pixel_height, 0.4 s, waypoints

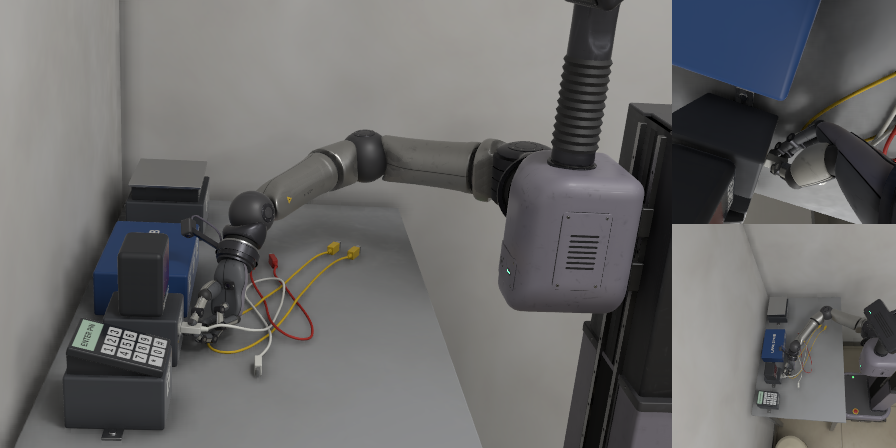R -163 608 1179, -44 11 -89, 23 97 1, 2, tips 9 33 103, 21 46 107, 6 50 106, -9 36 47. Base. Camera 649, 2 35 94, 100 -6 0

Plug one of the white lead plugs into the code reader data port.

R193324041500500500498t500499500i500500500m500500500r500500500 B500500500
